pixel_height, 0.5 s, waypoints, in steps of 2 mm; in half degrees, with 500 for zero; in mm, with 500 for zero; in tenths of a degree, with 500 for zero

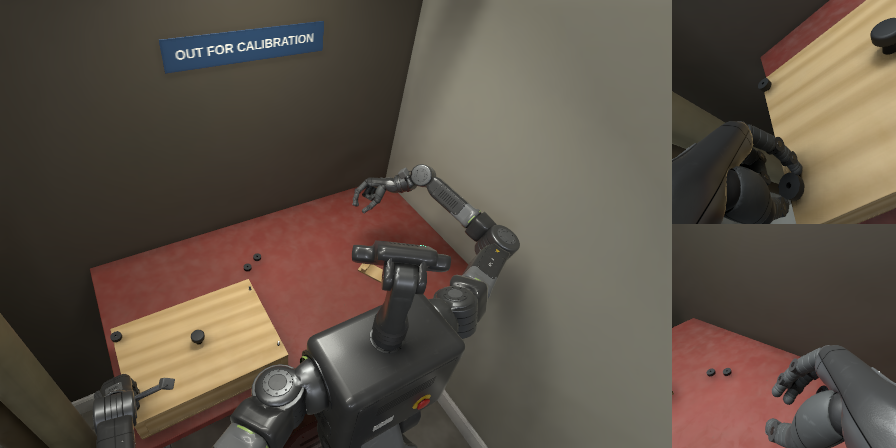R 163 933 1057, -51 76 -40, -70 -9 71, 22, tips 15 28 125, 24 66 125, 6 66 126, -10 41 66, -21 39 60. L -395 1064 439, 0 100 1, 57 1 -82, 4, tips 0 -33 124, 30 -59 126, 7 -45 69, -10 -42 62, -22 -41 55. Base. Camera 2026, 6 69 72, 100 -9 0

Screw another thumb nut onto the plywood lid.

R360205546500500500499t500500499i500500500m500500499r500500499l501500499 L131404481500500500514t514510500i486492499m500500499r500500500l500500500 B500500500
